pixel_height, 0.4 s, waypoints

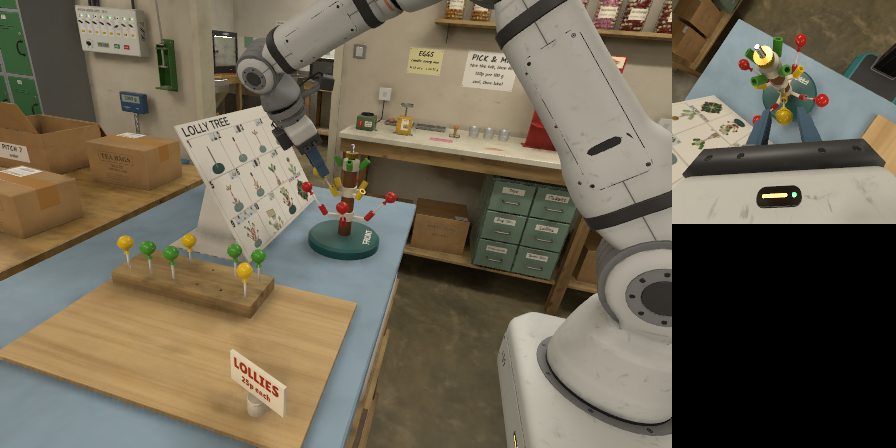R -18 221 761, 46 82 34, 40 16 -90, 37. Base. Camera 421, 3 42 91, 100 -8 0

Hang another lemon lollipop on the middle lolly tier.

R295157228478495506500 B500500500
